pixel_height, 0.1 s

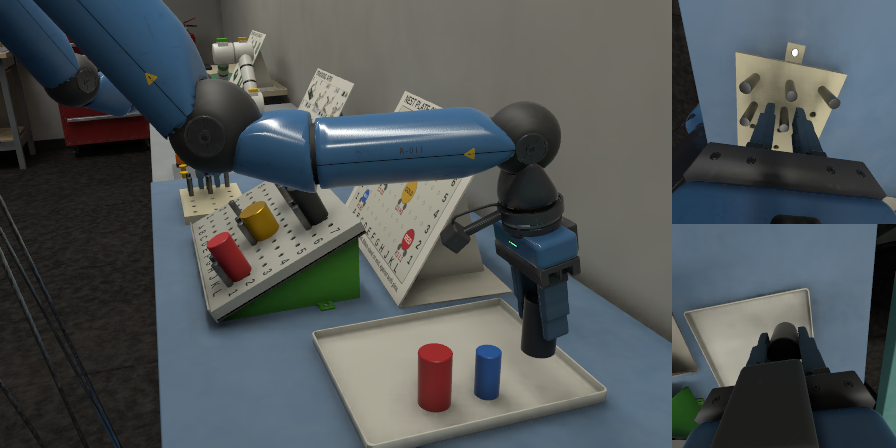R 229 374 649, 19 98 6, 28 0 -96, 40. L -318 426 1425, 0 100 -1, 96 0 28, 27. Base. Camera 474, -1 36 93, 100 4 0

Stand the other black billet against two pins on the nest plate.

R541315101500500500490 L208182046501500500500 B500500500
